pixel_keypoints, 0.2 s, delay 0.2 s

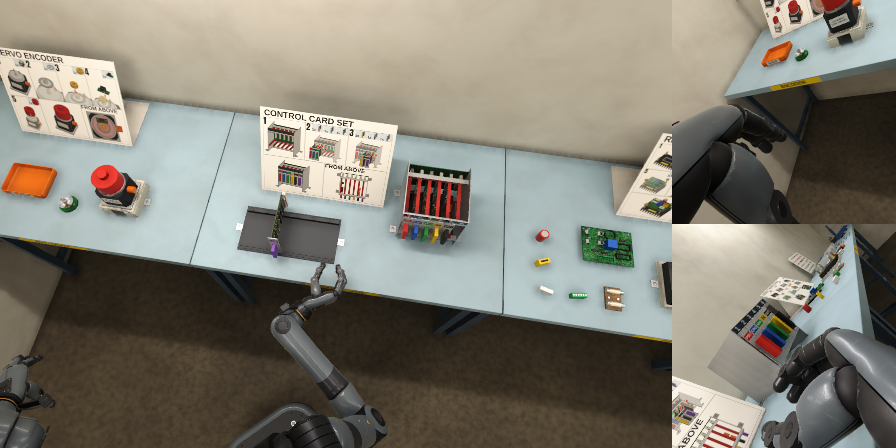R -17 135 1337, 17 -92 36, 99 16 -7, 29, tips 17 24 123, 26 70 124, 6 70 124, -15 70 121. L -714 382 1073, 0 38 92, 55 77 -32, 96, tips 17 13 122, 29 -106 123, 6 -107 125, -18 -107 121. Base. Camera 1368, 0 -38 -93

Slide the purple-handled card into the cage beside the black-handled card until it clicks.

R454622504452562504471567504t500500500i500501500m500500500r500499499 L173728500
